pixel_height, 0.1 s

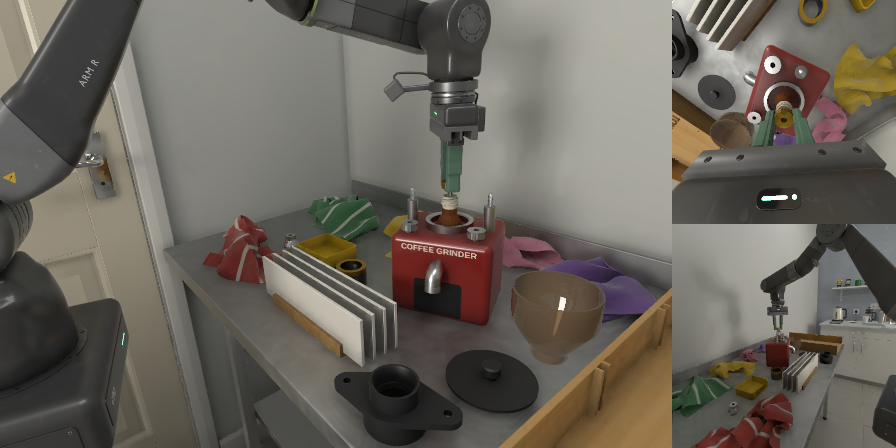R 169 181 644, 0 100 0, 2 0 100, 25. Base. Camera 396, -2 35 94, 100 7 0

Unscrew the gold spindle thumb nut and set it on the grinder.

R451172228500504500491 B500500500
